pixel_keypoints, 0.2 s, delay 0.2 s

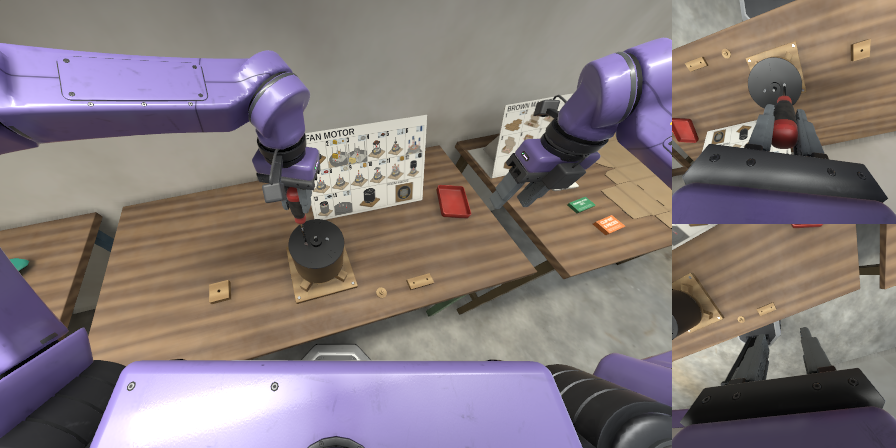R 340 -49 454, 0 55 84, 100 -6 4, 46. L -77 -42 464, 1 54 84, -98 -17 12, 29. Base. Head 0 57. Camera 718, 0 -54 -84

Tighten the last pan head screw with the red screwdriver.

R723386499 L449393497457470481464461512 B500500500 E500499
